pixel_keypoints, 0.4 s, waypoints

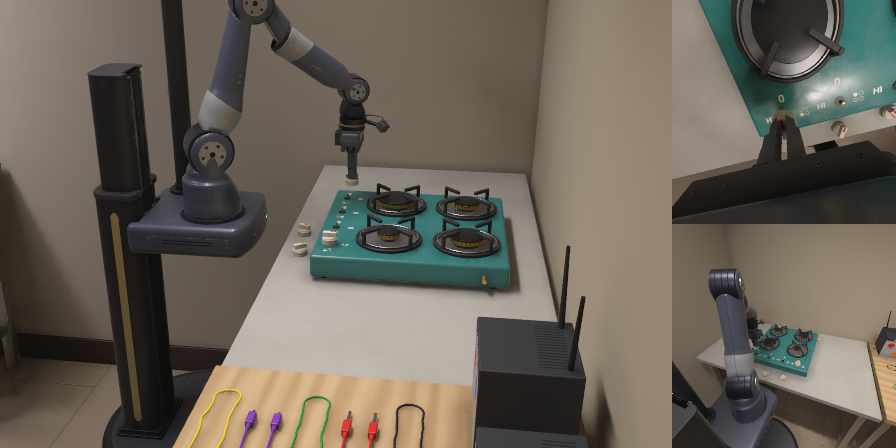R 43 -135 2086, 0 92 38, -15 38 -91, 10. Base. Camera 1650, 0 -92 -38

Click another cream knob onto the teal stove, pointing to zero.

R511364502511427500510431504 B500500500
